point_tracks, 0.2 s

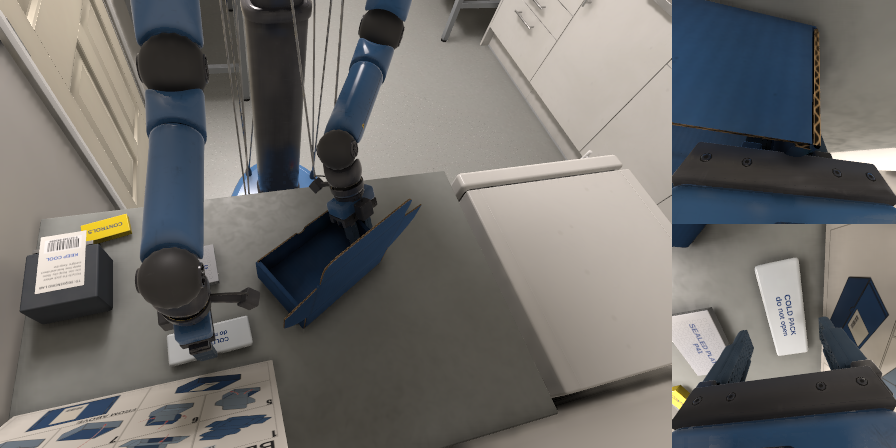R -228 181 658, -12 51 85, 30 84 -46, 81. L 58 36 849, 25 79 56, 72 -54 44, 26. Base. Camera 756, 12 -51 -85
0: (188.3, 304.5, 0.556)
1: (199.2, 300.3, 0.681)
2: (207.1, 356.6, 0.634)
10: (348.5, 194.0, 0.782)
11: (367.9, 233.3, 0.859)
12: (353.6, 244.8, 0.838)
base: (0.000, 0.000, 0.000)

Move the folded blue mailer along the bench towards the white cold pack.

0: (190.3, 310.6, 0.570)
1: (200.6, 305.4, 0.696)
2: (208.4, 360.8, 0.649)
10: (347.8, 193.2, 0.783)
11: (368.5, 232.1, 0.859)
12: (354.3, 243.8, 0.839)
